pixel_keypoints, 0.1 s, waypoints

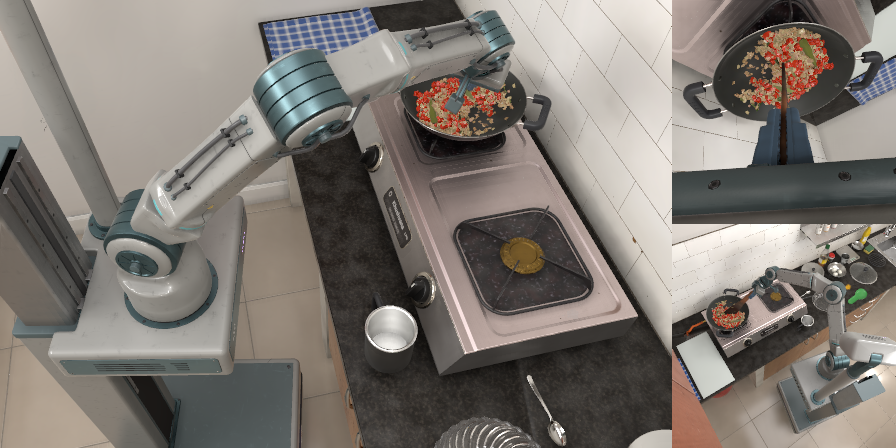R 248 -266 1156, 10 6 99, -92 -37 11, 4. Base. Camera 1100, -1 -61 -79

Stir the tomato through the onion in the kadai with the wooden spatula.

R638257499634290500625284499 B500500500
